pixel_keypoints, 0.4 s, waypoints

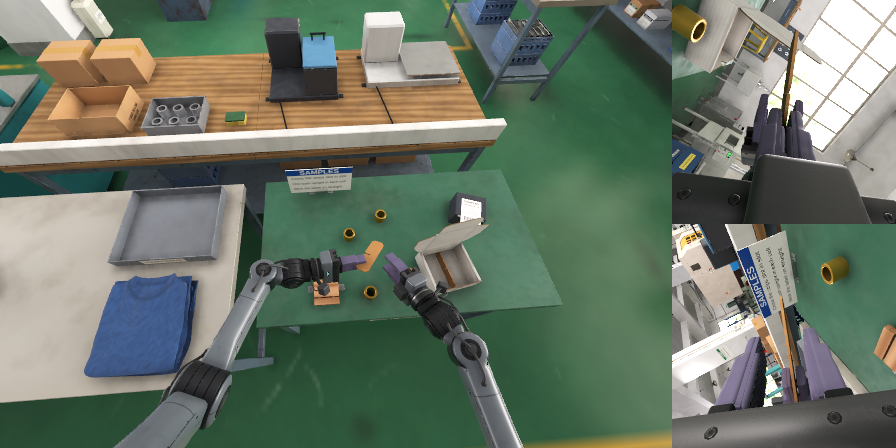R 160 116 756, -46 -57 68, 0 76 65, 36. L 76 112 762, 97 -15 17, 0 -76 -65, 6. Base. Head 0 63. Camera 1745, 0 -45 -89

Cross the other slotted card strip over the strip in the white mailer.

R568583556544532546542549545 L485564500524551504524557496 B500500500 E500500
